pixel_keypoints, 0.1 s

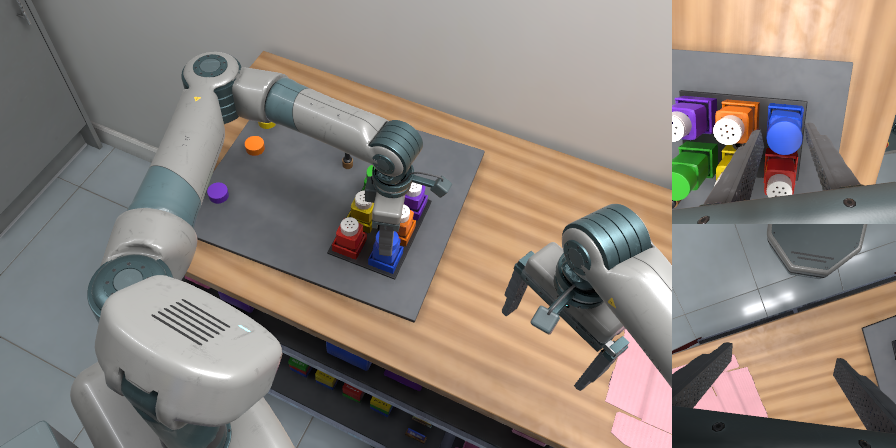R 295 165 916, 2 56 83, -59 -66 46, 128. L 100 23 1252, 2 55 83, -20 82 -54, 53. Base. Camera 1958, -2 -56 -83

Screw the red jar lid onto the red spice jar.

R731616500 L551427478547511477550460481 B500500500
